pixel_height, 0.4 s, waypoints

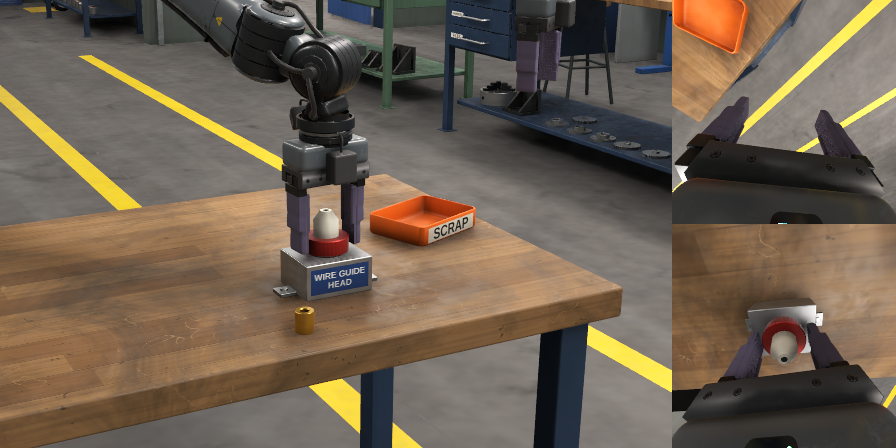R -12 426 1267, 0 100 0, 84 0 54, 63. L 298 289 1597, 0 100 0, 46 0 89, 94. Base. Camera 491, 0 31 95, 100 0 0

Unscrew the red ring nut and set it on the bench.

R326236065500608500500 B500500500
